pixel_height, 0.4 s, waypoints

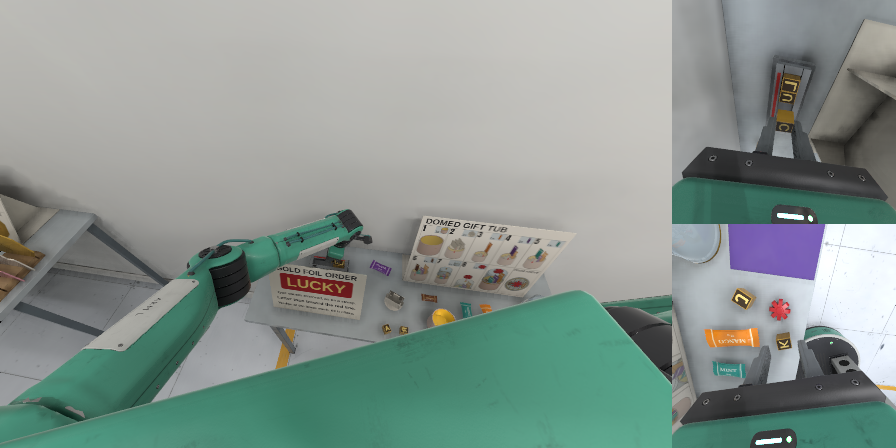R 515 816 165, 1 100 0, 15 0 -99, 40. L -24 789 452, -27 96 5, -15 1 -99, 23. Base. Camera 874, 0 80 60, 100 0 0

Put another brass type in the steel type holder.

R504346032500500500500 L329259058500500500477 B500499500
